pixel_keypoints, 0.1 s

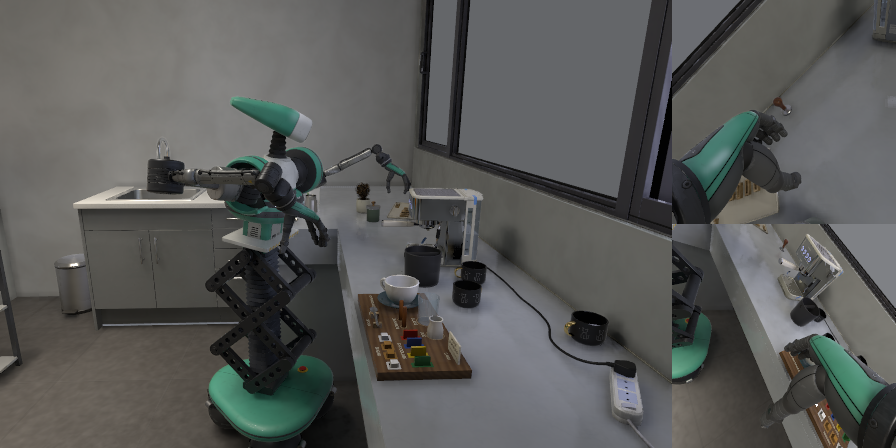R -95 58 1176, -1 97 25, 76 -15 63, 96, tips 15 -12 123, 21 106 124, 4 106 125, -13 107 122, -28 104 102. L 295 -160 2096, -1 98 20, -98 -5 17, 60, tips 15 -9 124, 21 -84 126, 4 -84 125, -12 -85 122, -27 -87 109. Base. Camera 1395, 1 -97 -25

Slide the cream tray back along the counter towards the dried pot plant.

done
